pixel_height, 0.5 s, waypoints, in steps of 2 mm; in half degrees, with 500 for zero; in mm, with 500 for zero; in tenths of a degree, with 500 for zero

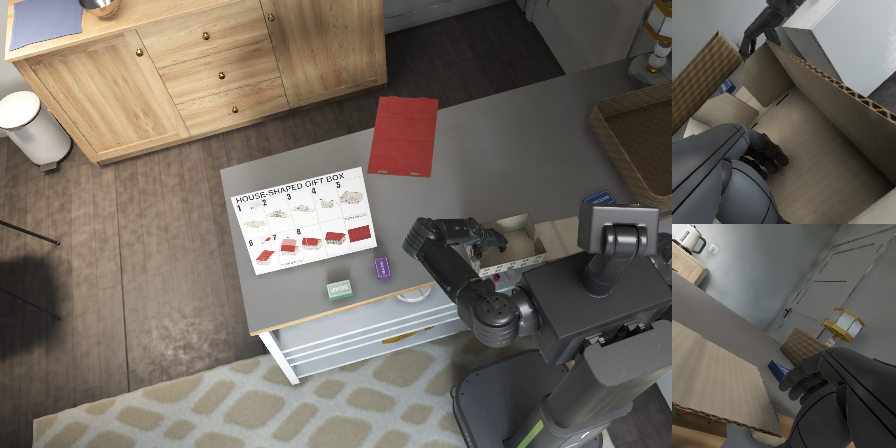R 617 1767 906, -3 83 56, 17 -55 82, 56, tips 12 5 104, 18 74 105, 3 74 105, -10 74 102, -23 74 92. L 300 1762 892, -1 100 1, -97 0 -24, 60, tips 12 -3 104, 18 -75 105, 3 -77 105, -11 -75 102, -23 -78 91. Base. Camera 2518, -10 86 50, 99 12 0

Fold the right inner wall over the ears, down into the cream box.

R589231392500498503501t500500500i500501500m500500500r500500500l500501500 L489253372498500503499t500499500m501502502r500501500l500500500 B500500500
